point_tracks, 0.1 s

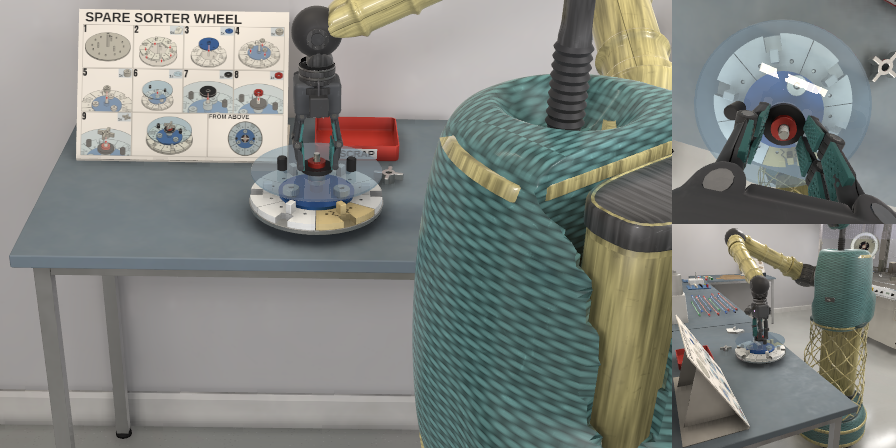R -34 -122 2000, -1 88 47, 100 -4 8, 47. Base. Camera 958, 2 -88 -47
0: (316.0, 91.9, 1.943)
1: (297.4, 155.4, 1.997)
2: (334.7, 154.2, 2.002)
base: (0.000, 0.000, 0.000)

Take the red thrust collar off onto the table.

0: (316.2, 91.6, 1.943)
1: (308.7, 154.7, 1.999)
2: (323.6, 154.3, 2.001)
